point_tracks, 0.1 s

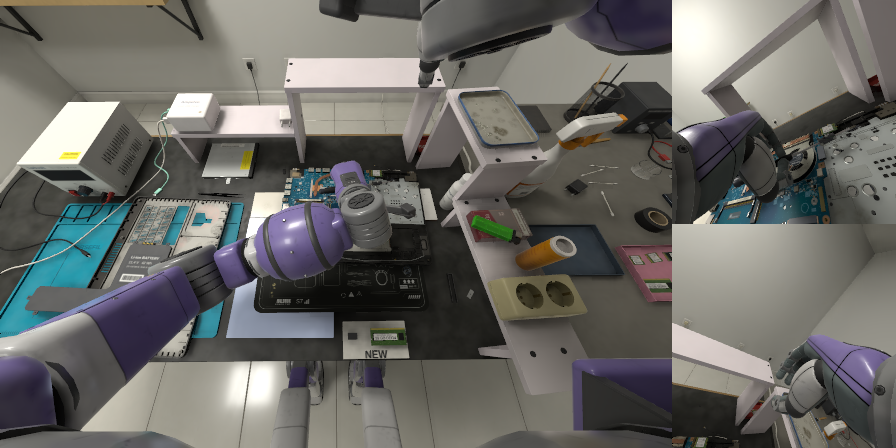R 123 -208 290, 16 7 98, 34 -94 1, 24, tips 15 28 124, 24 67 125, 6 66 125, -10 40 66. L 34 -88 556, -3 12 99, 23 97 -11, 0, tips 18 -39 106, 18 -57 108, 6 -45 62, -10 -44 55. Base. Head 0 63. Camera 500, 0 -45 -89
0: (470.7, -58.5, 0.172)
1: (424.7, 78.5, 0.290)
2: (435.9, 46.9, 0.291)
3: (0.015, 0.028, 0.124)
4: (0.024, 0.067, 0.125)
5: (0.006, 0.066, 0.125)
6: (-0.010, 0.040, 0.066)
10: (354.0, 170.6, 0.437)
11: (349.6, 191.6, 0.555)
12: (347.7, 183.9, 0.557)
13: (0.018, -0.039, 0.106)
14: (0.018, -0.057, 0.108)
15: (0.006, -0.045, 0.062)
16: (-0.010, -0.044, 0.055)
base: (0.000, 0.000, 0.000)
head: (-0.001, 1.099)

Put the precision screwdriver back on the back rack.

0: (470.7, -58.3, 0.172)
1: (424.7, 78.5, 0.290)
2: (435.9, 47.1, 0.291)
4: (0.024, 0.066, 0.125)
5: (0.006, 0.067, 0.125)
10: (354.5, 171.3, 0.438)
11: (351.6, 197.2, 0.552)
12: (348.4, 190.1, 0.557)
13: (0.022, -0.065, 0.085)
14: (0.025, -0.030, 0.084)
head: (-0.002, 1.097)
